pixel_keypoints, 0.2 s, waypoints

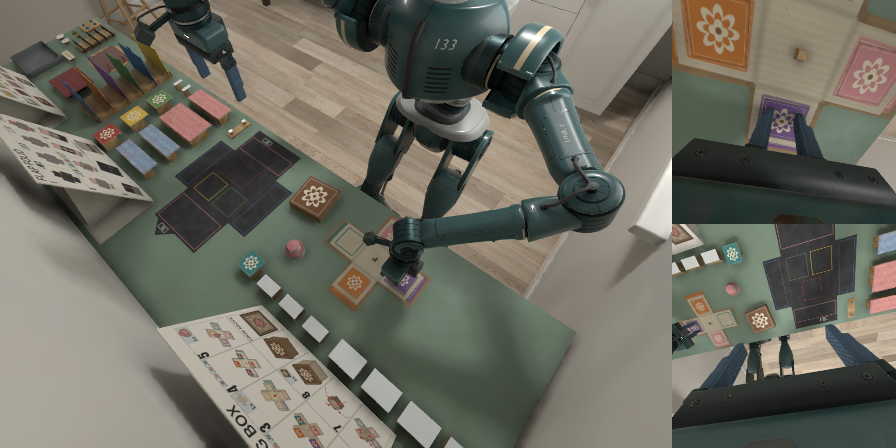R -233 -288 674, 8 49 87, -74 -55 38, 110. L 161 128 844, 8 50 86, 64 -69 34, 29. Base. Camera 1643, -8 -49 -87

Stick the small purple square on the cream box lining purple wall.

R359197500 L569545489569563491558585491 B499500500
